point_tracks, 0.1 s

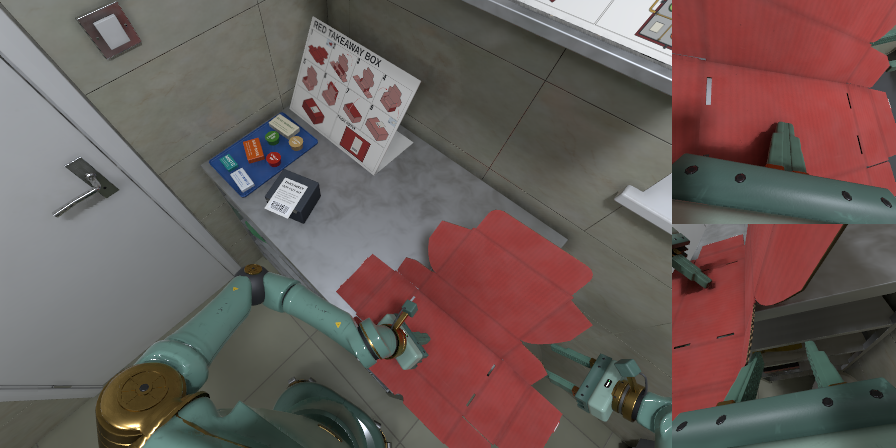R 482 306 705, -51 -18 84, 71 -64 29, 55. L 210 275 751, 71 21 67, 44 61 -66, 0. Base. Camera 1670, -4 -46 -89
0: (617.0, 393.3, 0.604)
1: (540.8, 372.3, 0.694)
2: (557.7, 346.6, 0.716)
10: (393.5, 339.8, 0.671)
11: (425.4, 341.4, 0.745)
12: (420.2, 334.3, 0.758)
base: (0.000, 0.000, 0.000)

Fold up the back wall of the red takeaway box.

0: (616.9, 392.7, 0.605)
1: (540.8, 371.8, 0.695)
2: (557.6, 346.2, 0.717)
10: (394.1, 340.5, 0.677)
11: (425.2, 342.6, 0.752)
12: (419.9, 335.5, 0.765)
